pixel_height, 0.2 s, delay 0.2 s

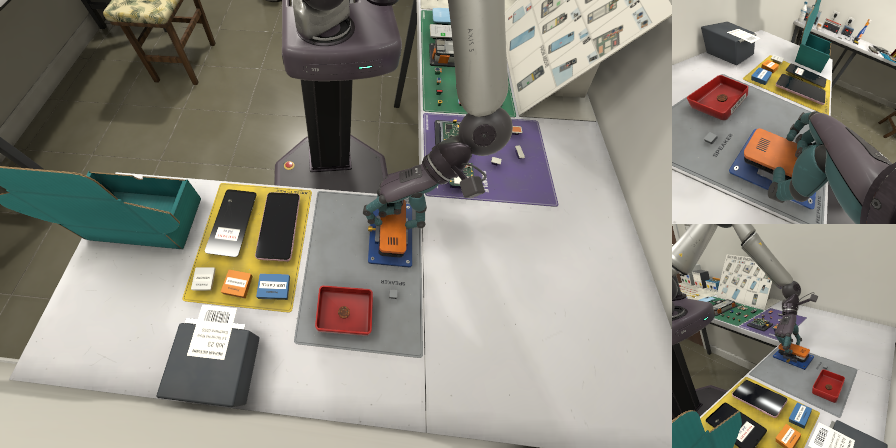R 106 569 284, -3 94 -34, -99 0 10, 28, tips 17 18 107, 17 77 108, 7 45 63, -10 43 56, -22 42 51. Base. Camera 609, -1 89 46, 100 1 0

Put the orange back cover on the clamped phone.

R392228029501501500485t500510497i501489497m500500500r500499500l500500500
